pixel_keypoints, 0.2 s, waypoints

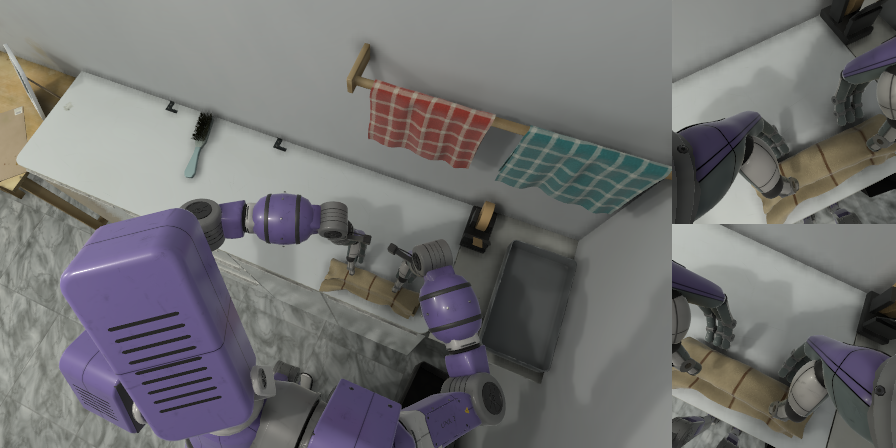R 164 151 1124, -35 71 61, 37 -49 79, 39, tips 15 20 124, 21 74 126, 4 74 125, -13 75 122. L 52 108 1151, 3 85 53, -37 50 -78, 39, tips 15 -20 124, 21 -74 125, 4 -74 125, -12 -74 122. Base. Camera 1965, -8 -36 -93

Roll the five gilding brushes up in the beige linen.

R584543479560599487568574489t500499500i500500500m500500500r500500500 L514504482511569491519545493t500500500i500500500m500500500r500500500 B500500500
